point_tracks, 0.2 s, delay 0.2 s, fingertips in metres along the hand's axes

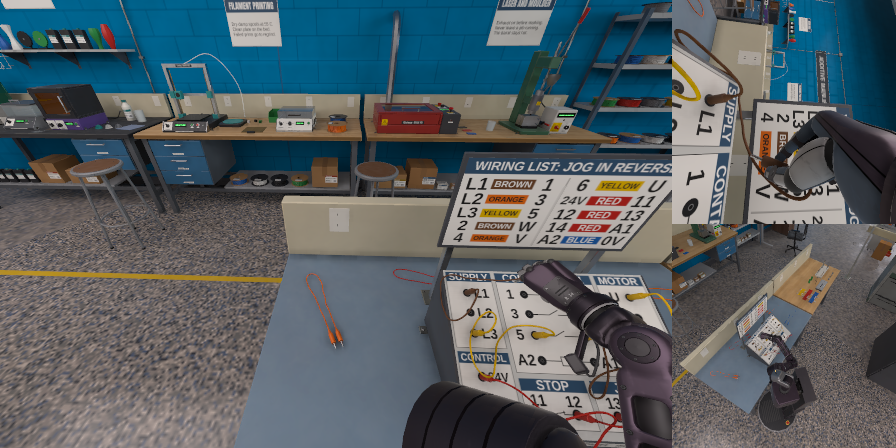R 398 107 514, 38 -4 92, -71 -65 27, 3, tips 16 28 105, 13 48 106, 6 38 53, -9 36 47, -19 36 43. Base. Head -43 35. Camera 669, 0 -82 -57
0: (552.9, 292.1, 0.403)
1: (533.1, 278.9, 0.511)
2: (523.1, 271.1, 0.517)
3 thumb: (0.016, 0.028, 0.105)
4 index: (0.013, 0.048, 0.106)
5 middle: (0.006, 0.038, 0.053)
6 ring: (-0.009, 0.036, 0.047)
7 little: (-0.019, 0.036, 0.043)
base: (0.000, 0.000, 0.000)
head: (-0.755, 0.612)

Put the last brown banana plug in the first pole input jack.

0: (556.7, 323.1, 0.434)
1: (544.1, 290.7, 0.534)
2: (534.5, 285.4, 0.539)
3 thumb: (0.016, 0.038, 0.102)
4 index: (0.015, 0.036, 0.102)
6 ring: (-0.009, 0.036, 0.046)
7 little: (-0.018, 0.036, 0.043)
head: (-0.752, 0.613)
